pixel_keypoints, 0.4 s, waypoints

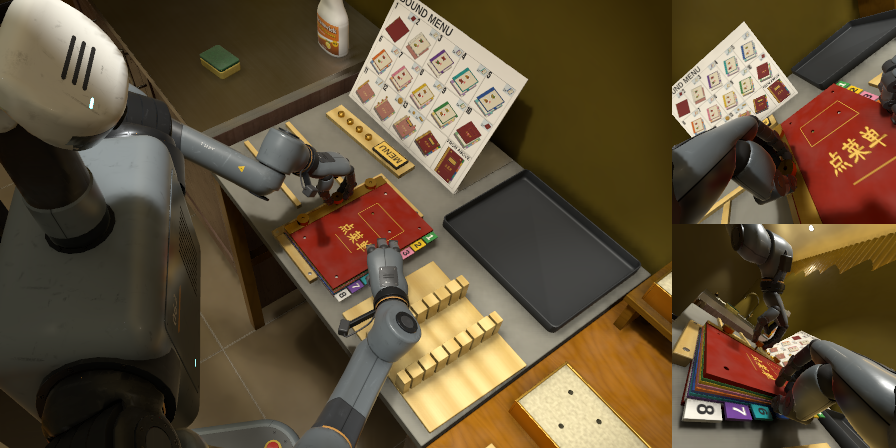R 81 78 1202, -1 -4 100, -3 -100 -4, 12, tips 17 33 124, 25 61 125, 6 61 124, -14 61 121. L 3 -61 1281, 5 60 79, -82 48 -31, 17, tips 16 -29 123, 25 -63 125, 6 -62 124, -14 -42 56. Base. Camera 1042, -1 -61 -79

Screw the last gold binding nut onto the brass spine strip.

R543565501538564501538546501t501502499i500501500m500499500r500499500 L497401503496461505504455501t502481494i499511497m500509496r500501501 B500500500
